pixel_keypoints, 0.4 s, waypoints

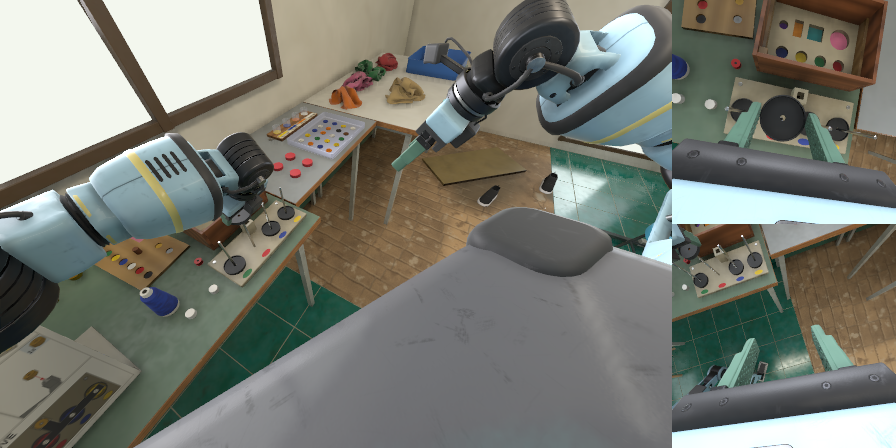R 140 -136 434, -39 33 86, 58 -63 51, 67. L -242 -30 552, -43 36 83, 51 -66 55, 57. Base. Head -30 50. Camera 1366, 0 -64 -77

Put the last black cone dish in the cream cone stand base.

R625322500 L415478604419493579400519594 B500500500 E500500
